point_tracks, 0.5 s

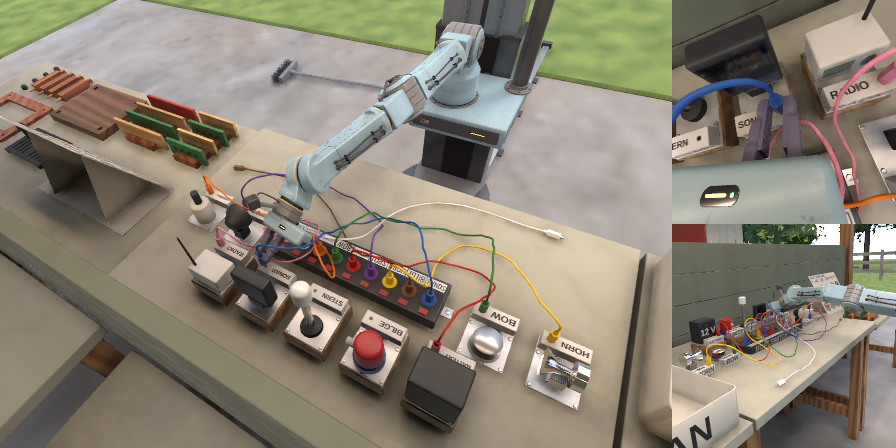R -158 60 825, -52 85 -1, -76 -46 46, 13. Camera 768, -9 -63 -77
0: (290.5, 203.3, 0.826)
1: (266.6, 254.9, 0.818)
2: (256.2, 247.2, 0.833)

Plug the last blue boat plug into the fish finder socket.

0: (292.0, 208.2, 0.839)
1: (266.4, 257.5, 0.833)
2: (260.0, 252.9, 0.842)
